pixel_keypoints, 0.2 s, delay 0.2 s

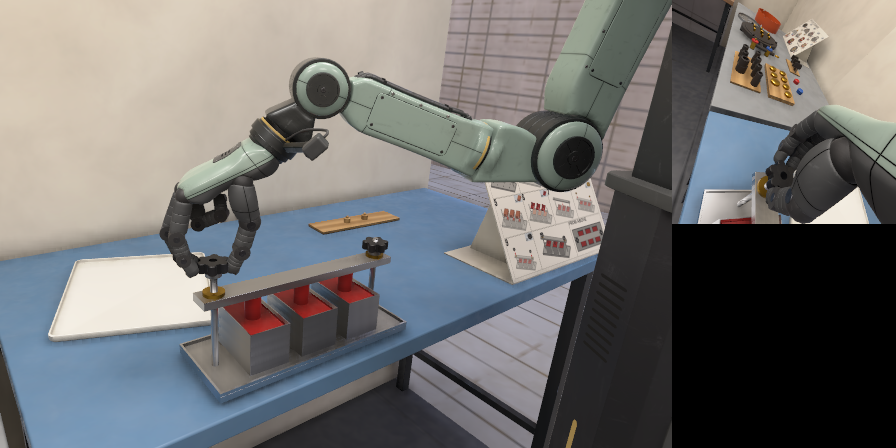R -161 48 656, -10 94 32, -98 -4 -19, 31, tips 20 32 148, 31 82 150, 8 82 149, -13 51 68. Base. Camera 448, 6 -94 -33

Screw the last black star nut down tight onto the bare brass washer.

R379425502391559499363558504t502524493i498487497m500489496r500499500 B500500500
